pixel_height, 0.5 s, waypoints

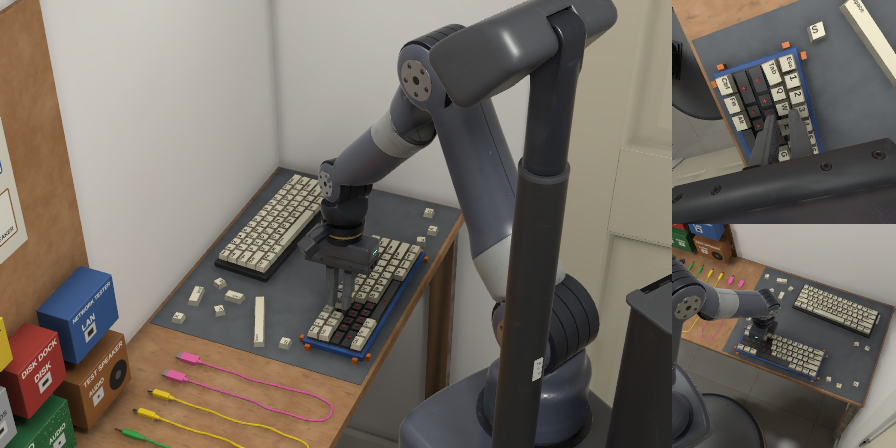R -12 1198 1412, -6 99 -13, -92 0 40, 14. Base. Camera 1252, -1 59 80, 100 2 0

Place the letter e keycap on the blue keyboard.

R338304043500501500496 B500500500
